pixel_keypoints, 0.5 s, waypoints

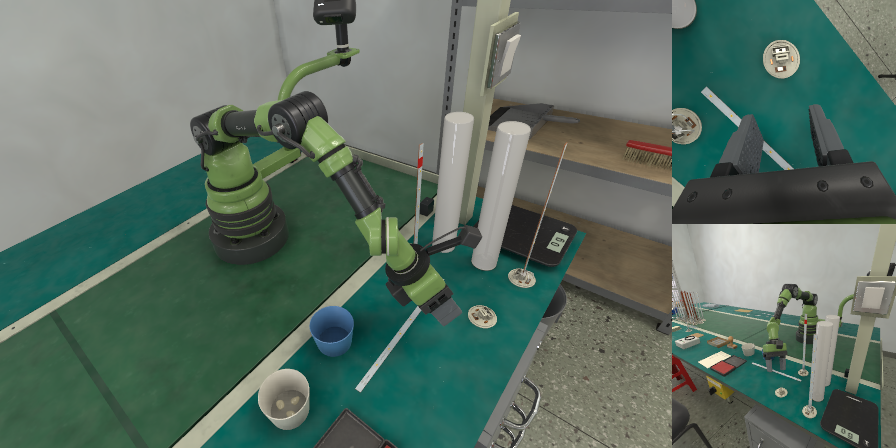R 172 130 615, 59 63 51, 25 46 -85, 50. Camera 1313, -9 -77 -63

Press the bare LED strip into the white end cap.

R566555473571608485596637512
